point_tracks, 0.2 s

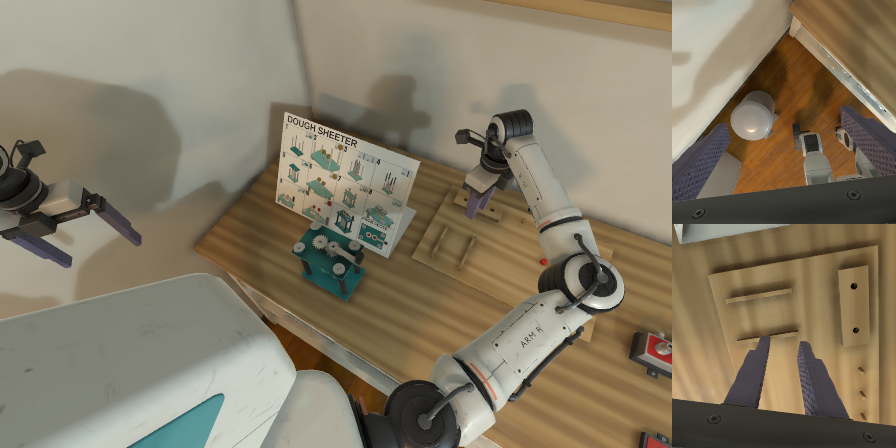R 350 -38 847, 10 54 84, 76 -58 28, 32. L -467 50 672, 10 54 84, 95 -30 8, 128. Base. Camera 890, -10 -54 -84
0: (488.4, 176.3, 0.747)
1: (468.1, 213.7, 0.840)
2: (481.6, 201.9, 0.854)
10: (51.0, 214.3, 0.571)
11: (136.7, 236.7, 0.678)
12: (61.7, 259.9, 0.666)
base: (0.000, 0.000, 0.000)

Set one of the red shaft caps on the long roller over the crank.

0: (510.6, 182.6, 0.749)
1: (487.5, 218.7, 0.843)
2: (501.5, 207.5, 0.856)
10: (51.2, 214.3, 0.571)
11: (136.8, 236.7, 0.678)
12: (61.7, 259.9, 0.666)
